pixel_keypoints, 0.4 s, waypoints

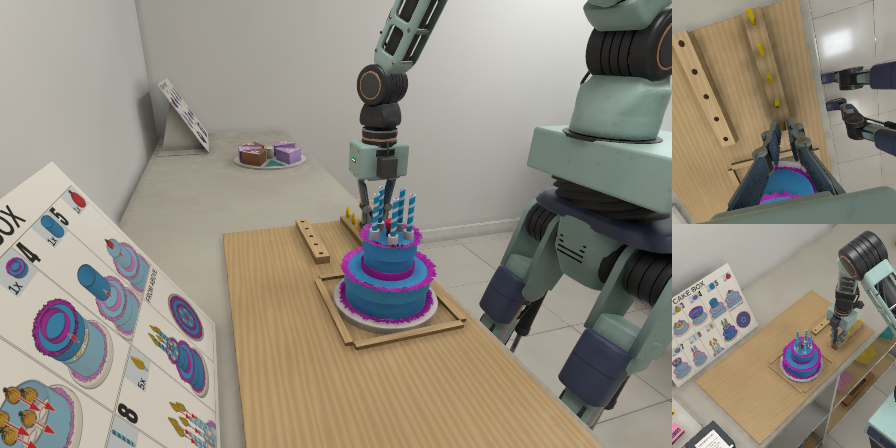R 76 18 775, -1 92 40, 95 -11 28, 14. Base. Camera 383, 2 -91 -40

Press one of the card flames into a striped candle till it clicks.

R540430504529516503545513503 B500500500
